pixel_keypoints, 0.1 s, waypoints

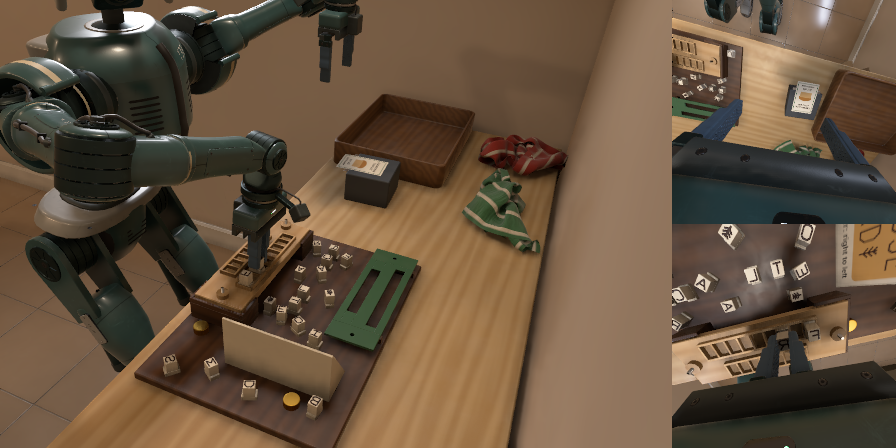R -141 62 1006, -12 85 52, -38 44 -81, 15. L 1 -332 1184, -6 83 55, 38 -49 78, 110. Base. Camera 715, 6 -83 -55

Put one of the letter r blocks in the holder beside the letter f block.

R423468500424549496419557508 L503178500 B500499500
